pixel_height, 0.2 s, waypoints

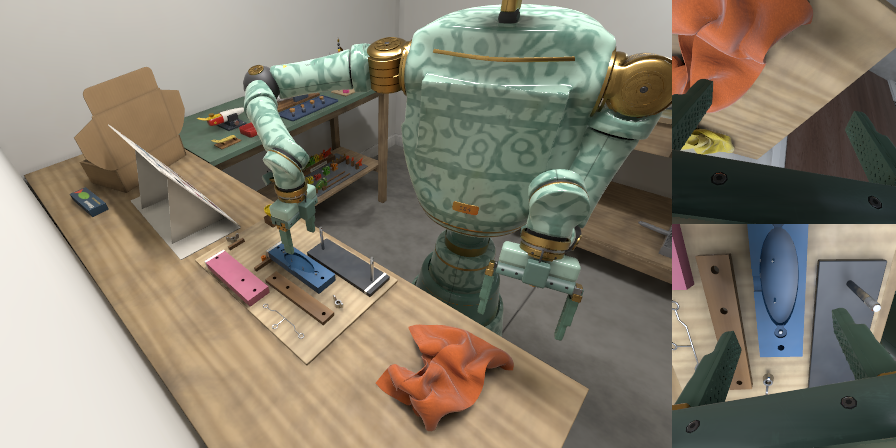R -124 559 658, 0 100 0, 53 0 85, 76. L 276 534 387, -20 91 -37, 88 0 -48, 110. Base. Camera 677, -4 62 78, 100 7 0

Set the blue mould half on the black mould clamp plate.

R298241103500520500500 L519317143 B500500500
